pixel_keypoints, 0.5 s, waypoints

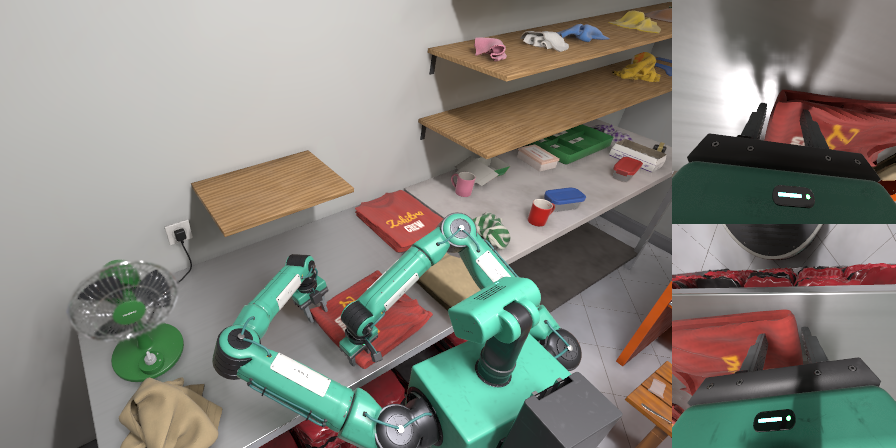R 72 399 1281, 6 70 71, -76 50 -42, 50. L -62 298 1411, 23 81 54, 76 -49 42, 50. Base. Camera 1974, 1 -79 -61

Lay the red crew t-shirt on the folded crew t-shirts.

R522668506 L471595504 B500501500
